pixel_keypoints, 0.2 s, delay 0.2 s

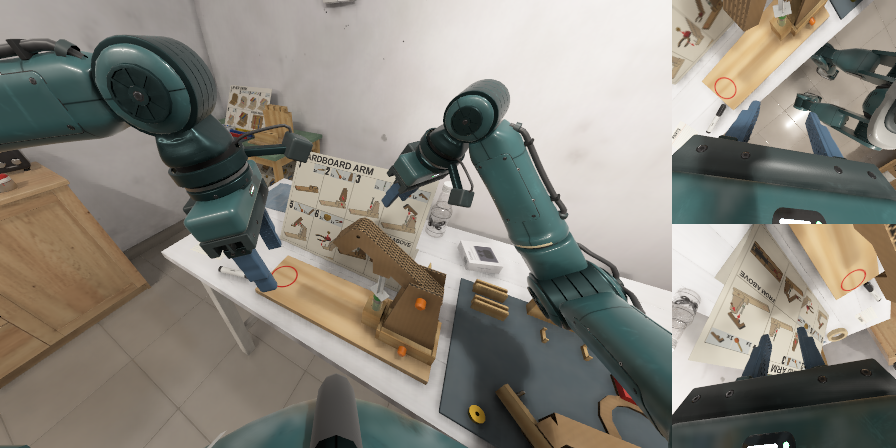R 126 -56 468, -26 43 87, -85 32 -41, 37. L -91 49 306, 20 75 63, 12 63 -77, 65. Base. Head 0 38. Camera 513, 0 -79 -62

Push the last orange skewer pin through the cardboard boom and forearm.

L388440500 B494486471
